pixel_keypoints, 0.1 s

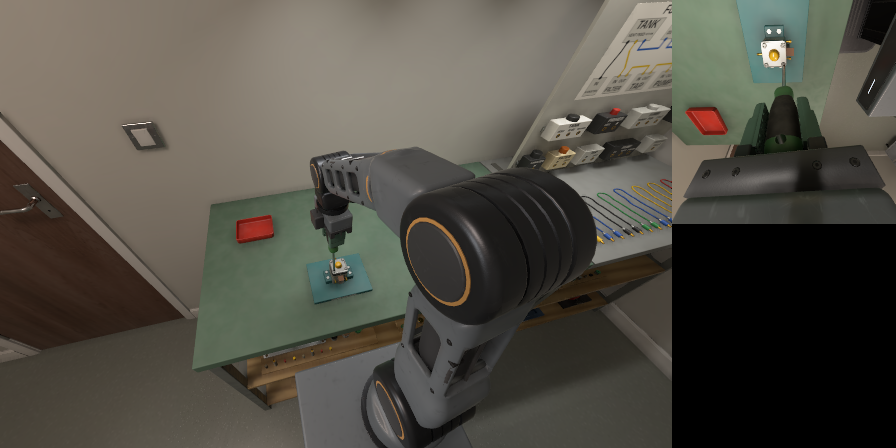R -7 29 628, 0 69 73, 40 67 -63, 31. Base. Head -15 47. Camera 714, 0 -68 -73

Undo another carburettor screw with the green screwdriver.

R496460500497506498495525502
